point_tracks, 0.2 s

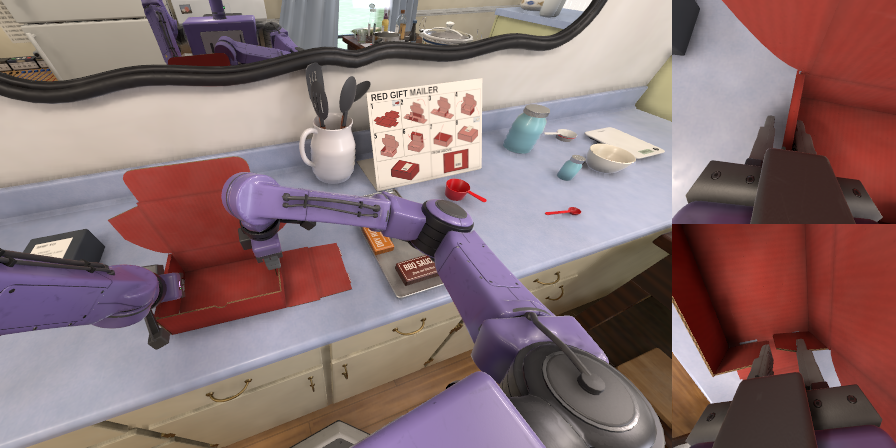R -146 72 588, -6 55 83, -30 -81 51, 35. L -371 142 581, -26 18 95, 95 -13 28, 27. Base. Camera 554, 0 -69 -72
0: (261.6, 226.6, 0.488)
1: (273.1, 265.6, 0.575)
2: (268.8, 244.5, 0.602)
10: (146.5, 289.9, 0.468)
11: (181.3, 284.3, 0.588)
12: (157.6, 288.5, 0.575)
base: (0.000, 0.000, 0.000)

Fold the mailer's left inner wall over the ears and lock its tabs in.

0: (262.7, 228.3, 0.497)
1: (274.1, 267.3, 0.582)
2: (269.7, 246.0, 0.611)
10: (151.9, 292.6, 0.480)
11: (184.1, 287.4, 0.601)
12: (158.6, 291.9, 0.585)
